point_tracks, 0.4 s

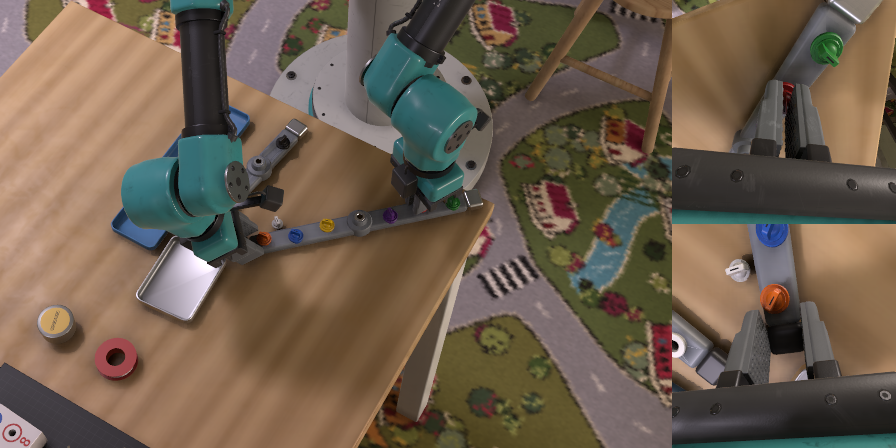R -125 25 1458, 46 33 82, 25 84 -48, 27. L 120 -37 1482, -2 50 87, 54 73 -41, 7. Camera 1301, 2 -50 -87
0: (193.9, 211.3, 1.360)
1: (240.6, 226.7, 1.470)
2: (247.6, 256.0, 1.447)
10: (429.5, 148.6, 1.378)
11: (426.7, 203.9, 1.476)
12: (415.4, 189.7, 1.488)

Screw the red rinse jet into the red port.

0: (193.9, 211.2, 1.360)
1: (242.6, 234.9, 1.463)
2: (245.6, 247.3, 1.453)
10: (429.6, 148.7, 1.378)
11: (425.2, 202.1, 1.478)
12: (417.0, 191.7, 1.486)
